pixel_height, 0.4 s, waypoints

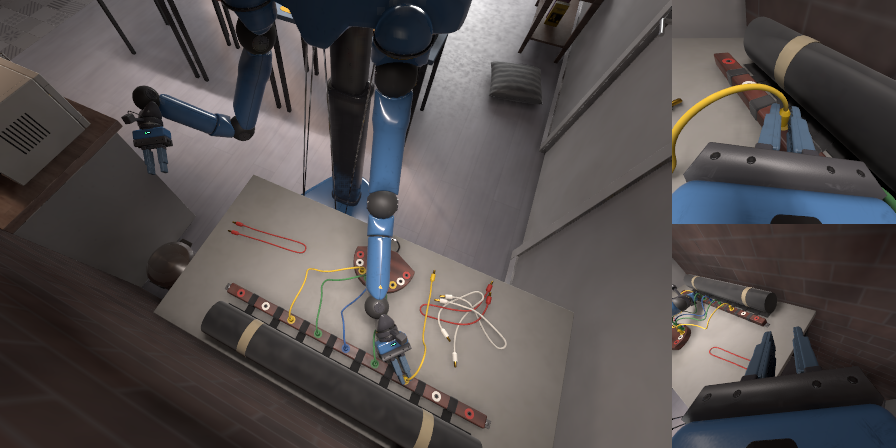R -563 776 560, 15 42 -89, -99 0 -17, 27. L 194 1031 -21, 36 30 -88, -93 0 -38, 14. Base. Camera 1080, -1 90 43, 100 1 0

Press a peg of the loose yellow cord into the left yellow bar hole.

R157169305500500500500 L404376046501497500486 B500500500
